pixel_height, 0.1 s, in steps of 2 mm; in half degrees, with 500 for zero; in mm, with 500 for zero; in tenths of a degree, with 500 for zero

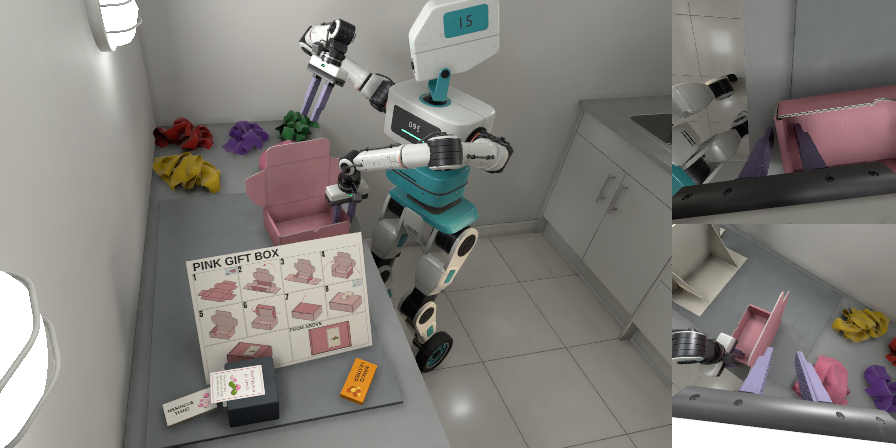R -42 697 1393, -35 90 -28, -63 0 77, 41. L 78 1021 1262, -5 99 11, -91 0 -41, 38. Base. Camera 1932, 4 63 78, 100 -6 0

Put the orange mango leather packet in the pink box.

R309114617 L341219464500500500500 B500500500
